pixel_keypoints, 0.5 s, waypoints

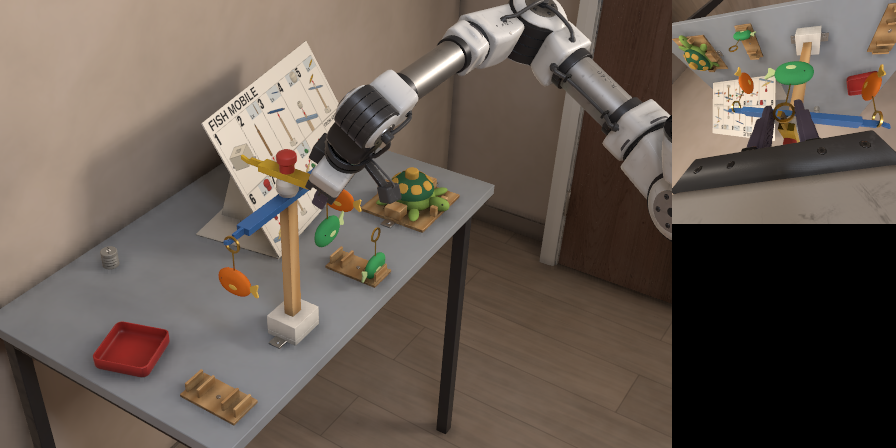R -14 -49 1357, -24 41 88, -52 71 -47, 29. Base. Camera 1040, 0 -82 -57

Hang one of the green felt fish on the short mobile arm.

R509398500500432503479474499 B500500500
